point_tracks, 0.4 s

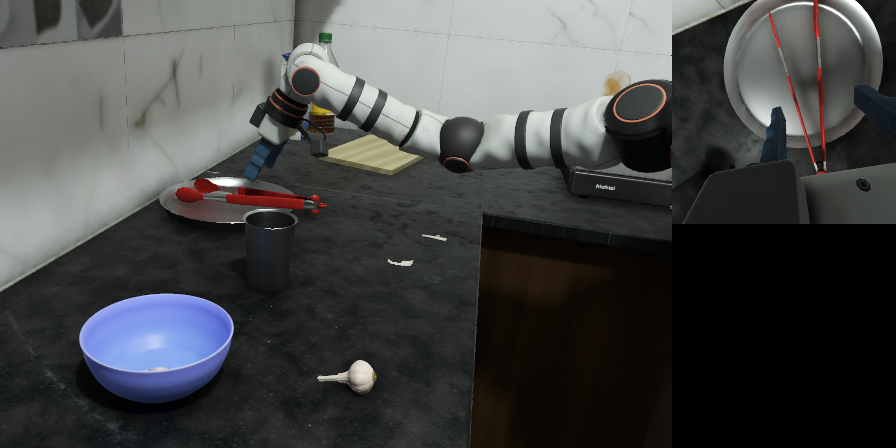R -144 -90 1056, -48 77 41, 24 -34 91, 80. Camera 1215, 8 -93 -36
0: (282.9, 112.8, 1.007)
1: (241.1, 179.1, 1.011)
2: (261.9, 164.0, 1.102)

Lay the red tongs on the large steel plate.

0: (289.5, 88.8, 0.991)
1: (247.2, 156.4, 0.995)
2: (267.6, 143.1, 1.085)
